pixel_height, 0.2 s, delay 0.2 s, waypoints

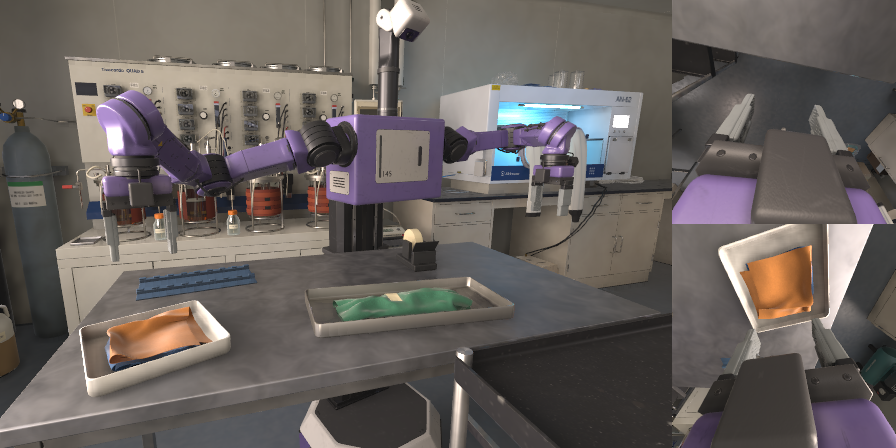R -323 164 595, 0 100 -1, -83 -1 -56, 76. L 606 168 1028, 0 100 0, -29 0 96, 80. Base. Camera 330, 0 20 98, 100 0 0

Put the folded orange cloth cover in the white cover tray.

R169218207501507500508 L548208163500500501500 B500500501
